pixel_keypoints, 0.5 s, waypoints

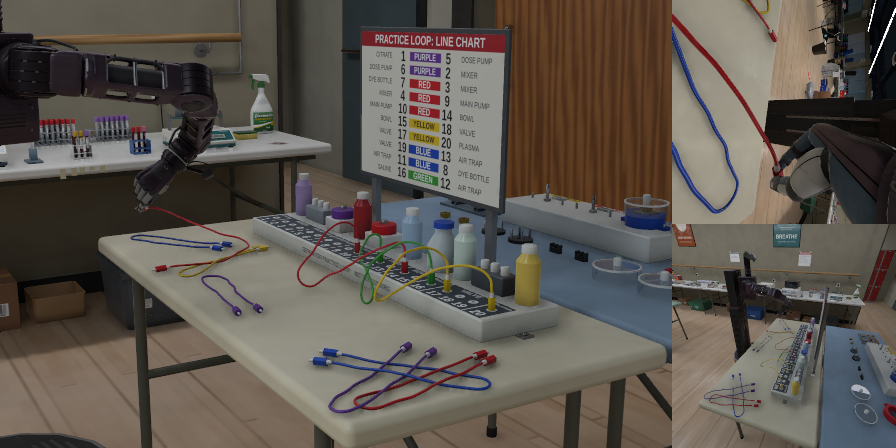R -454 -41 2139, -53 69 49, -39 32 -87, 1, tips 11 29 105, 14 49 106, 5 38 52, -9 36 47, -18 35 43. Base. Camera 526, 0 -97 -22

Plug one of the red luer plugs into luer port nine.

R337412494317467493314470496t501511497i501490497m500500500r501499501l500499500 B500500500
